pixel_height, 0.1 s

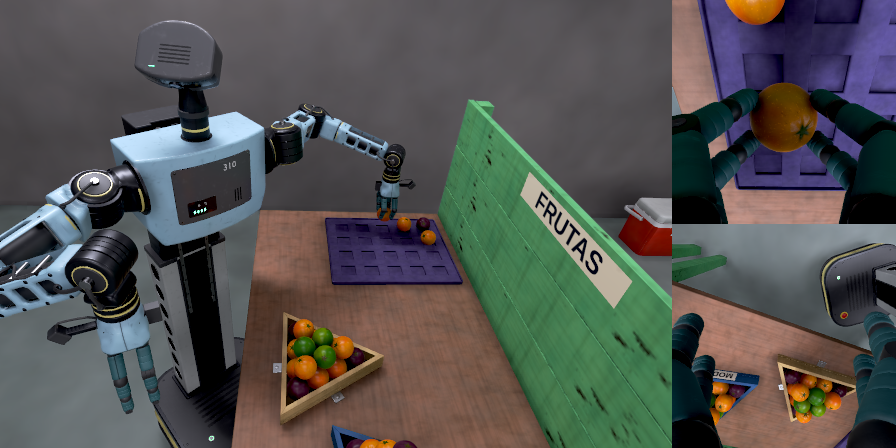R -275 604 413, 0 100 0, -44 0 90, 112, tips 19 -66 131, 19 66 131, -19 66 131, -19 -66 131. L 244 825 1245, 0 100 0, 9 0 -100, 35, tips 19 26 131, 19 -26 131, -19 -26 131, -19 26 131. Base. Camera 928, 5 58 81, 100 -8 0

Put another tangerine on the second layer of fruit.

R136365324 L381212134500500501485t500494499i500510498m500509498r500491498 B500500500
